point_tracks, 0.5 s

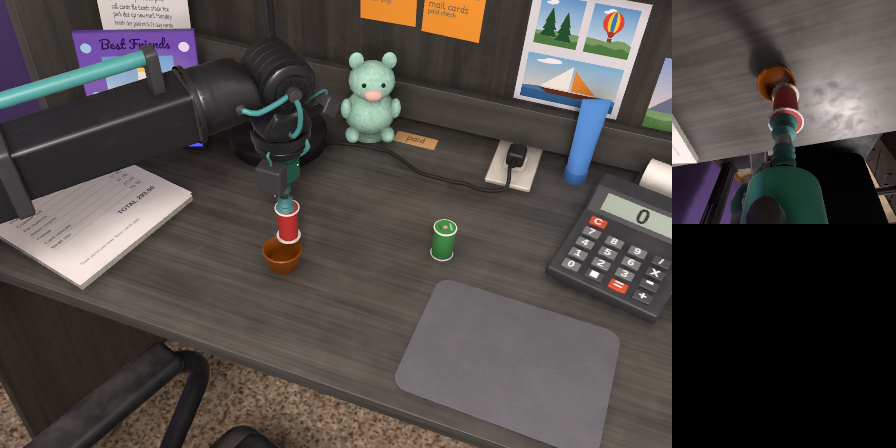R -64 -21 933, 0 72 69, 93 26 -27, 0. Camera 738, 0 -72 -69
0: (279.6, 129.5, 0.850)
1: (277.3, 204.2, 0.935)
2: (291.6, 208.2, 0.930)

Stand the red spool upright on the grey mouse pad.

0: (366.1, 151.7, 0.795)
1: (355.2, 228.9, 0.881)
2: (370.9, 233.3, 0.875)
